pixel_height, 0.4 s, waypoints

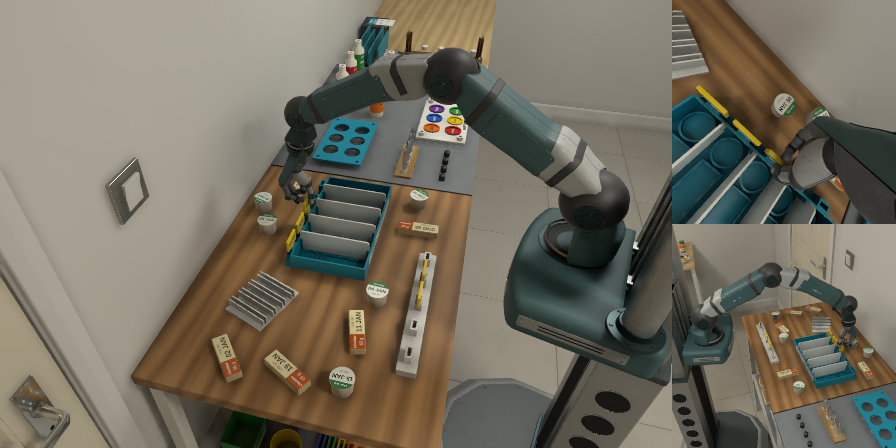R -74 791 1005, 51 85 -11, -82 52 23, 0, tips 18 44 122, 18 59 108, 6 43 74. Base. Camera 866, -1 65 76, 100 1 0

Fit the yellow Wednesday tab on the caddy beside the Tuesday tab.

R309205058500500500500t501505498i500499500m500500501 B500500500
